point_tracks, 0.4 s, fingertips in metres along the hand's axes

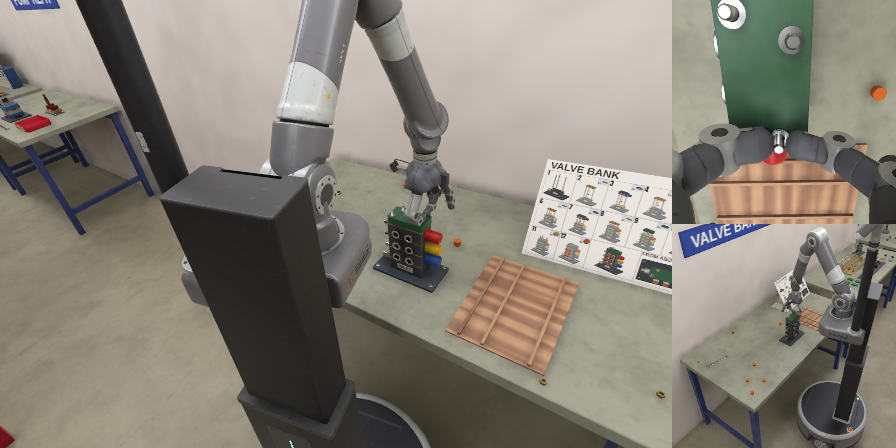R 245 -20 1098, 12 80 59, 65 -51 56, 7, tips 0 -19 158, 30 95 176, 0 11 160, -30 95 176. Base. Camera 860, -12 -80 -59
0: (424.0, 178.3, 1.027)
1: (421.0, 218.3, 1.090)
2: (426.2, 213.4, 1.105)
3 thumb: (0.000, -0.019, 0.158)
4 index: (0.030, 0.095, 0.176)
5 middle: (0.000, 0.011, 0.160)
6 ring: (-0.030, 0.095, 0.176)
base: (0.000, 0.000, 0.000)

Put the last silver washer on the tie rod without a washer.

0: (424.1, 178.2, 1.027)
1: (420.8, 218.6, 1.089)
2: (426.7, 213.0, 1.106)
3 thumb: (0.000, -0.022, 0.158)
5 middle: (0.000, 0.013, 0.160)
6 ring: (-0.030, 0.095, 0.177)
